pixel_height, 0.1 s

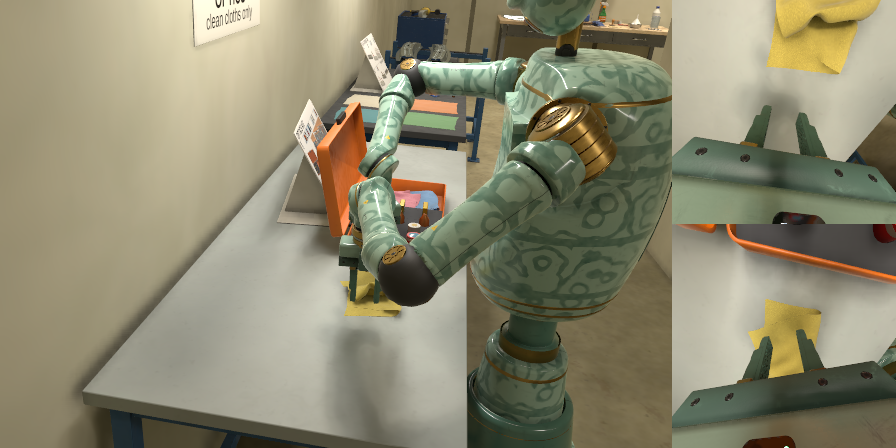R 118 649 1335, 0 100 0, 97 0 23, 35. L 91 644 1115, 0 100 0, 100 0 -9, 36. Base. Camera 726, 2 40 92, 100 -5 0

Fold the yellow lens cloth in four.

R370251067500517501500 L362293071501499501500 B500500500
